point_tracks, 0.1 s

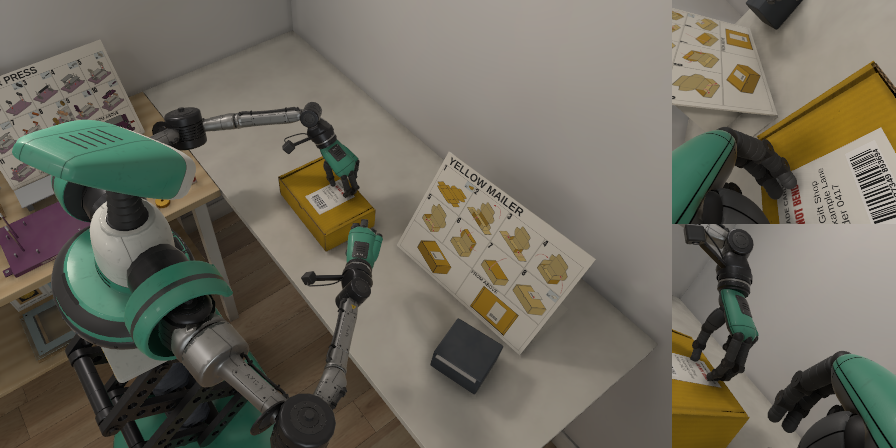R 57 39 1373, 12 -3 99, 13 -99 -4, 19, tips 15 29 125, 23 64 126, 7 63 125, -10 40 66, -21 39 59. L 14 -102 1561, 8 57 82, -70 -55 45, 37, tips 20 -20 124, 24 -73 125, 6 -73 125, -10 -41 63, -22 -40 57. Base. Camera 2061, -1 -61 -79
0: (354.6, 242.1, 1.254)
1: (357.6, 247.1, 1.374)
2: (359.8, 231.0, 1.372)
3: (0.015, 0.029, 0.125)
4: (0.023, 0.064, 0.126)
5: (0.007, 0.063, 0.125)
6: (-0.010, 0.040, 0.066)
7: (-0.021, 0.039, 0.059)
10: (336.7, 156.9, 1.463)
11: (332.6, 180.6, 1.574)
12: (347.3, 191.5, 1.548)
13: (0.020, -0.020, 0.124)
14: (0.024, -0.073, 0.125)
15: (0.006, -0.073, 0.125)
16: (-0.010, -0.041, 0.063)
17: (-0.022, -0.040, 0.057)
base: (0.000, 0.000, 0.000)

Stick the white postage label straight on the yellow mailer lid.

0: (355.8, 241.8, 1.256)
1: (358.5, 247.0, 1.376)
2: (360.8, 230.9, 1.375)
6: (-0.010, 0.040, 0.065)
10: (338.9, 158.3, 1.471)
11: (335.5, 182.1, 1.581)
12: (348.9, 192.3, 1.557)
13: (0.015, -0.024, 0.124)
14: (0.024, -0.072, 0.125)
15: (0.006, -0.072, 0.125)
16: (-0.010, -0.041, 0.061)
17: (-0.021, -0.040, 0.056)
